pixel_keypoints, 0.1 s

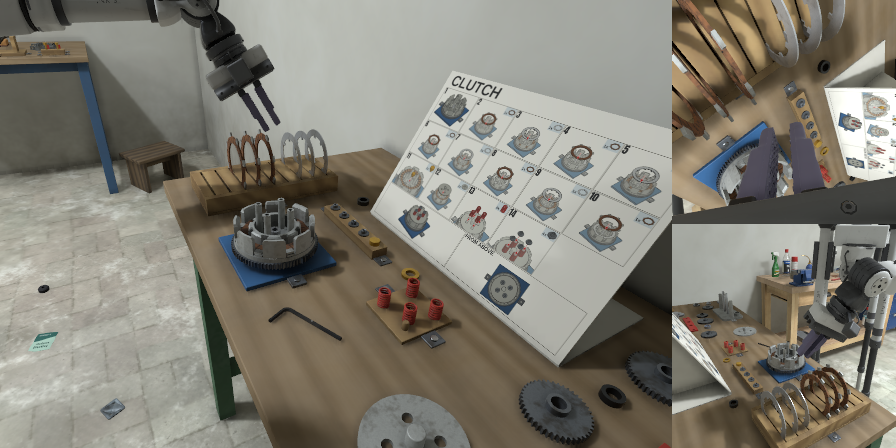R -124 -190 758, 48 81 33, 85 -52 3, 12. Base. Camera 392, 5 -86 -51

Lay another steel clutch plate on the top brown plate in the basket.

R414245533432344533447335538
